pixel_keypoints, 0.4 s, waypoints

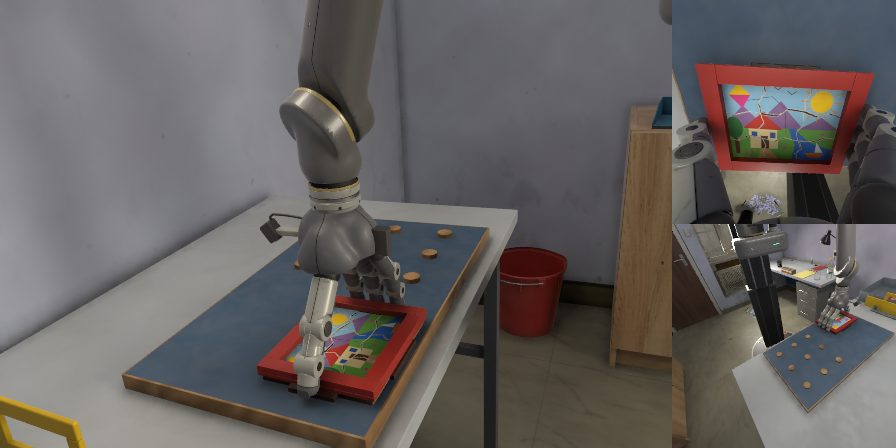R 15 141 707, 9 93 35, 44 -36 83, 152, tips 0 -105 168, 30 101 171, 0 101 171, -30 101 171. Base. Camera 1182, -9 -93 -35

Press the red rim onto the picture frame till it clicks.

R503547506482734505536626506t500539514i500479508m500479509r500479509 B500500500
